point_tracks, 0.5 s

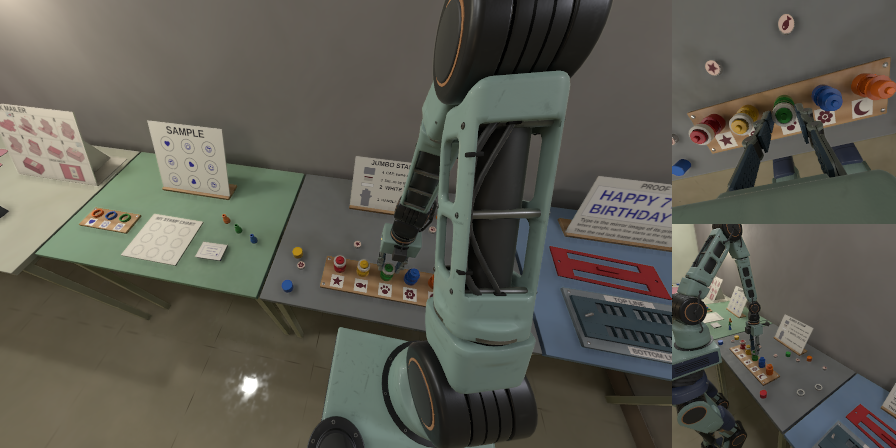R 170 132 750, 0 58 81, 98 15 -11, 39. Base. Camera 772, 0 -58 -81
0: (396.8, 245.7, 0.652)
1: (379.5, 263.2, 0.753)
2: (398.3, 266.5, 0.747)
base: (0.000, 0.000, 0.000)

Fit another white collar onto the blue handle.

0: (396.3, 246.9, 0.658)
1: (376.3, 263.7, 0.760)
2: (400.8, 267.9, 0.751)
